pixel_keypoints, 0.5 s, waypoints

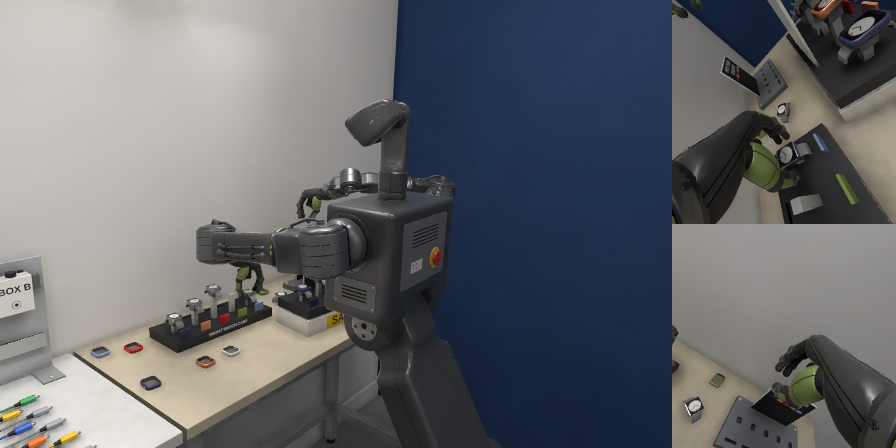R -104 -24 1689, -33 84 43, -73 -51 45, 16, tips 15 31 125, 24 62 125, 6 62 125, -10 40 66, -22 39 59. L -277 211 1575, -8 95 29, -63 18 -76, 49, tips 15 -15 125, 24 -79 126, 6 -79 125, -10 -40 66, -22 -39 59. Base. Camera 657, 3 -97 -23

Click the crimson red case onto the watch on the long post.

R480442500473493499464483501t500500500i500500500m500500500r500500500l500500500 L411524489400583485418573493t500506500i500494500m500495500r500500500l500500500 B500500500
